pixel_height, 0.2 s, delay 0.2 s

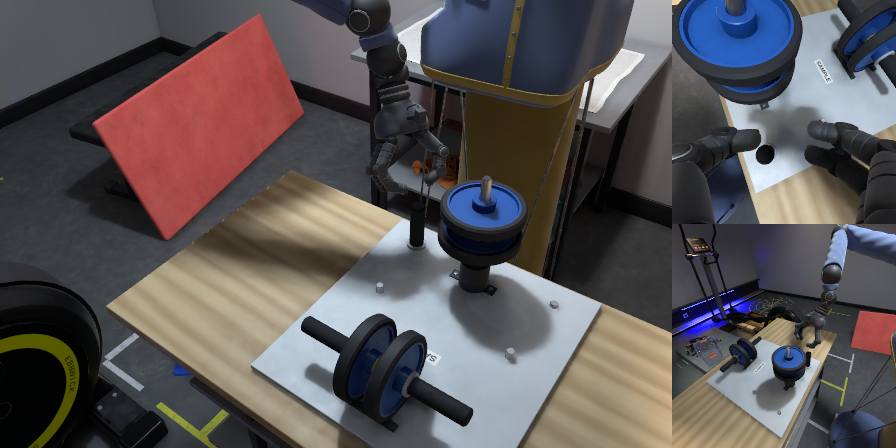R 123 753 997, 19 85 -49, -90 -4 -44, 49, tips 0 -37 159, 15 34 160, -15 34 160. Camera 947, -3 64 76, 100 5 0

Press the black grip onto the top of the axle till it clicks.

R414192150504490498499t500500500i500500500m500501500
